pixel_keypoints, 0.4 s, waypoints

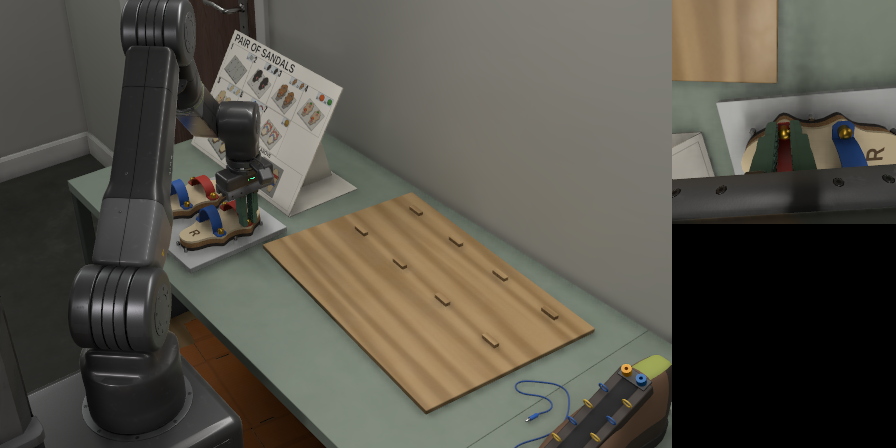R -182 -12 1854, 1 83 56, -78 35 -51, 12. Base. Camera 1071, -1 -83 -55

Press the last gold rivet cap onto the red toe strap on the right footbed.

R408415500421485502402496498 B500500500
